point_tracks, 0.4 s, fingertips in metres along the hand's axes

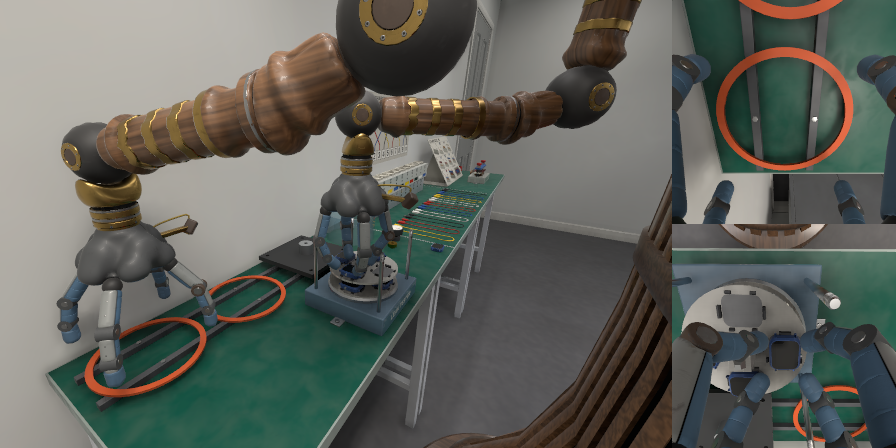R 36 73 630, -1 94 35, -98 6 -20, 53, tips 0 -36 179, 36 0 179, 1 36 179, -36 -1 179. L -322 169 509, -1 94 34, 98 -6 20, 190, tips 0 104 179, 105 0 179, 0 -105 179, -104 0 179. Camera 1205, 1 -94 -34
0: (354.0, 202.5, 0.588)
1: (368.8, 256.6, 0.637)
2: (335.0, 259.6, 0.622)
3 thumb: (0.000, -0.036, 0.179)
4 index: (0.036, 0.000, 0.179)
5 middle: (0.001, 0.036, 0.179)
6 ring: (-0.036, -0.001, 0.179)
10: (127.2, 259.5, 0.468)
11: (209.2, 316.2, 0.530)
12: (71.3, 332.1, 0.488)
13 thumb: (0.000, 0.104, 0.179)
14 index: (0.105, 0.000, 0.179)
15 middle: (0.000, -0.105, 0.179)
16 ring: (-0.104, 0.000, 0.179)

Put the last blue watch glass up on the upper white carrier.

0: (364.3, 157.8, 0.579)
1: (380.2, 218.3, 0.615)
2: (343.9, 216.2, 0.625)
3 thumb: (0.000, -0.037, 0.179)
4 index: (0.037, 0.000, 0.179)
5 middle: (0.000, 0.037, 0.179)
10: (127.3, 259.5, 0.468)
11: (209.3, 316.2, 0.530)
12: (71.4, 332.0, 0.488)
15 middle: (0.000, -0.104, 0.178)
16 ring: (-0.105, 0.000, 0.179)
